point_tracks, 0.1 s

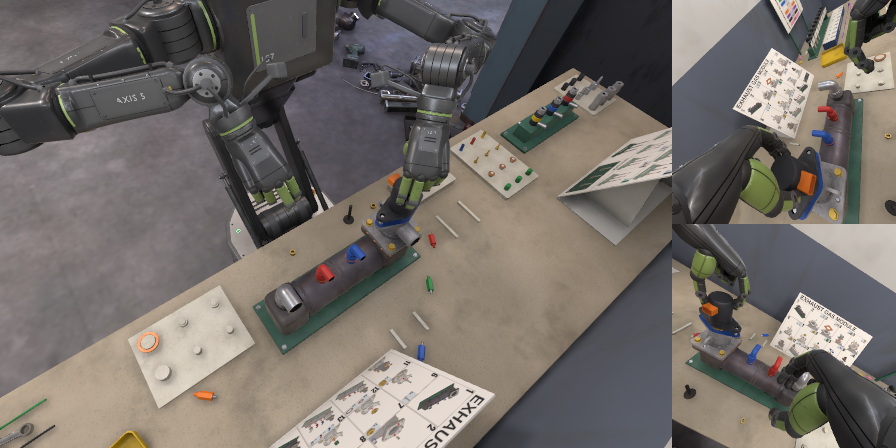R -99 -61 675, 8 43 90, 59 71 -39, 34, tips 15 22 124, 23 71 125, 6 71 125, -10 40 66, -21 39 59. L 135 -68 701, -6 53 85, 15 -84 53, 44, tips 15 -15 125, 24 -74 125, 6 -75 125, -10 -43 56, -22 -42 51. Base. Camera 821, 6 -53 -85
0: (265.8, 150.3, 0.567)
1: (274.2, 180.4, 0.686)
2: (289.6, 200.0, 0.664)
3: (0.015, 0.022, 0.124)
4: (0.023, 0.071, 0.125)
5: (0.006, 0.071, 0.125)
6: (-0.010, 0.040, 0.066)
7: (-0.021, 0.039, 0.059)
10: (421.1, 143.7, 0.599)
11: (405.9, 175.1, 0.718)
12: (404.1, 201.4, 0.684)
13: (0.015, -0.015, 0.125)
14: (0.024, -0.074, 0.125)
15: (0.006, -0.075, 0.125)
16: (-0.010, -0.043, 0.056)
17: (-0.022, -0.042, 0.051)
base: (0.000, 0.000, 0.000)

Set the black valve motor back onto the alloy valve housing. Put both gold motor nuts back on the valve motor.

0: (265.6, 150.5, 0.567)
1: (274.0, 180.4, 0.685)
2: (289.4, 200.1, 0.664)
10: (420.6, 144.0, 0.600)
11: (405.3, 178.2, 0.715)
12: (403.9, 198.4, 0.689)
13: (0.016, -0.043, 0.119)
14: (0.022, -0.061, 0.122)
15: (0.006, -0.061, 0.121)
17: (-0.021, -0.042, 0.051)
